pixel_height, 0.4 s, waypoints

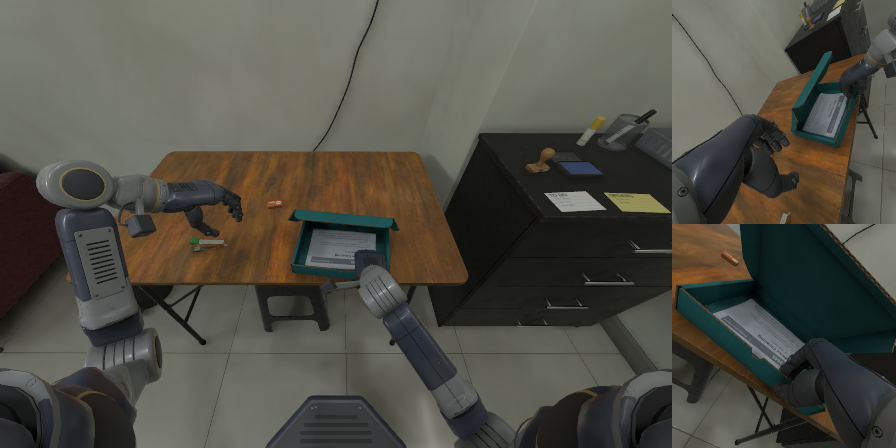R 69 606 351, 0 98 17, -2 -17 98, 0, tips 15 39 124, 21 53 126, 4 52 125, -12 51 121, -27 51 110. L -243 399 358, 13 98 12, -70 18 -69, 40, tips 15 -19 124, 21 -74 126, 4 -74 125, -12 -75 122, -28 -77 109. Base. Head 0 48. Camera 638, 0 75 67, 100 0 0

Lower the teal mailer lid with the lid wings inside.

R359275032500488500501t500514495i499490496m499496499r500499500l500499500 L224223239500500500499t500500500i500500500m500500500r500500500l500500500 B500500500 E499500
